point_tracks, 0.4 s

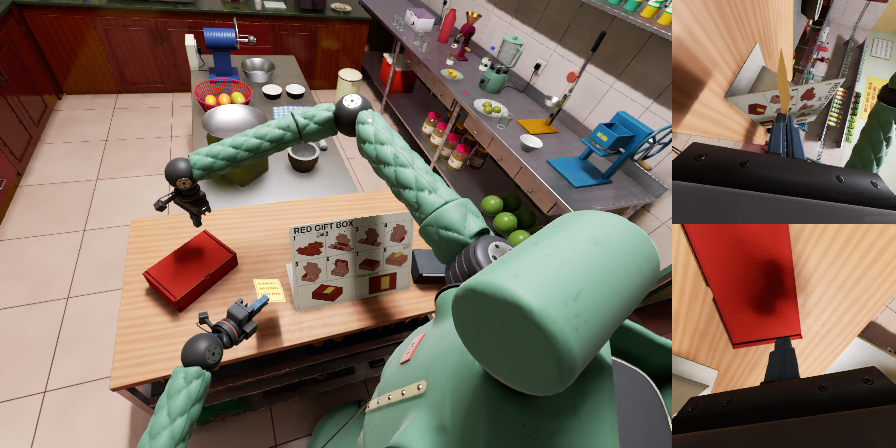R -448 -4 1044, -13 65 75, -83 -48 27, 0. L -198 212 887, 48 -37 79, 27 -80 -54, 0. Base. Camera 1006, 13 -65 -75
0: (188.4, 195.4, 0.954)
1: (198.6, 223.4, 1.041)
2: (194.2, 220.4, 1.046)
10: (230.7, 327.5, 0.792)
11: (263.4, 297.5, 0.882)
12: (262.2, 302.5, 0.893)
base: (0.000, 0.000, 0.000)

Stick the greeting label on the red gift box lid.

0: (188.5, 195.4, 0.954)
1: (198.6, 223.3, 1.041)
2: (194.2, 220.4, 1.046)
10: (204.7, 314.0, 0.810)
11: (230.8, 281.3, 0.906)
12: (230.5, 286.5, 0.916)
